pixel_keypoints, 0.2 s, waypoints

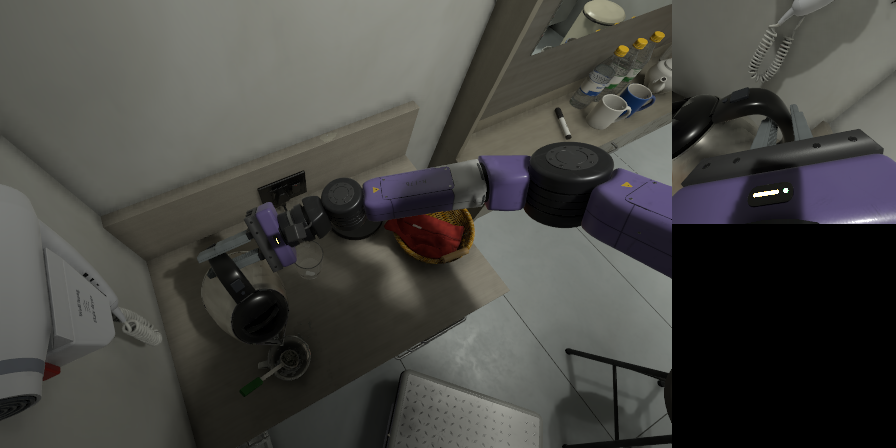R -223 70 598, -92 40 2, -38 -85 -37, 23. Camera 806, 2 -47 -88

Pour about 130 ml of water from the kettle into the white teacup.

R436516497378563490371550505
